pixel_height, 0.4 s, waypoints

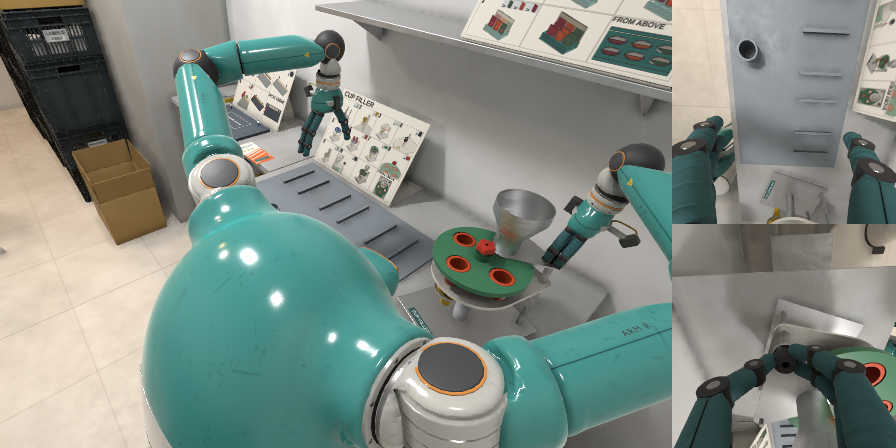R 484 515 568, -10 99 11, -75 0 -66, 15, tips 0 -17 145, 12 13 145, -12 17 146. L -8 446 919, -1 100 0, 76 0 64, 126, tips 0 75 145, 12 -74 147, -12 -74 147. Base. Camera 748, 3 62 79, 100 -4 0

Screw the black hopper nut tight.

R556256233500498500506t500496500i500504501m500504500 L325141302t500499501i500500500m500500500 B500500500
